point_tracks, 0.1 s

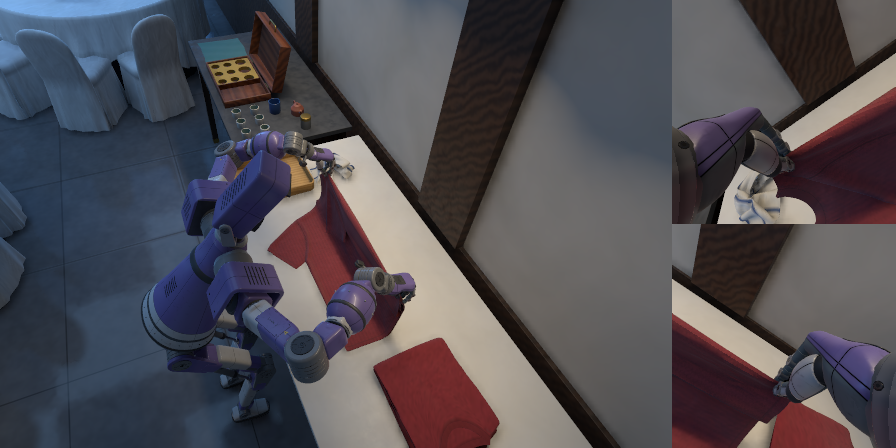R 206 224 1395, 11 61 78, 92 -37 15, 0, tips 16 37 125, 22 51 126, 9 53 126, -12 47 122. L -34 -206 1765, 11 61 78, -91 37 -16, 0, tips 16 -38 125, 21 -53 126, 7 -53 126, -13 -48 122. Base. Camera 1416, 4 -66 -75
0: (399.5, 273.7, 1.301)
1: (396.6, 294.3, 1.394)
2: (402.2, 291.9, 1.397)
3: (0.016, 0.037, 0.125)
4: (0.022, 0.051, 0.126)
5: (0.009, 0.053, 0.126)
6: (-0.012, 0.047, 0.122)
10: (322.5, 150.1, 1.671)
11: (324.2, 172.9, 1.763)
12: (328.8, 171.1, 1.767)
13: (0.016, -0.038, 0.125)
14: (0.021, -0.053, 0.126)
15: (0.007, -0.053, 0.126)
16: (-0.013, -0.048, 0.122)
base: (0.000, 0.000, 0.000)

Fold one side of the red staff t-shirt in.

0: (403.9, 274.8, 1.318)
1: (400.5, 295.2, 1.410)
2: (406.0, 292.8, 1.413)
3: (0.021, 0.081, 0.100)
4: (0.018, 0.024, 0.112)
5: (0.005, 0.039, 0.118)
10: (326.7, 151.9, 1.687)
11: (328.0, 174.6, 1.779)
12: (332.5, 172.9, 1.783)
13: (0.021, -0.083, 0.099)
14: (0.018, -0.026, 0.112)
15: (0.005, -0.038, 0.118)
16: (-0.012, -0.047, 0.122)
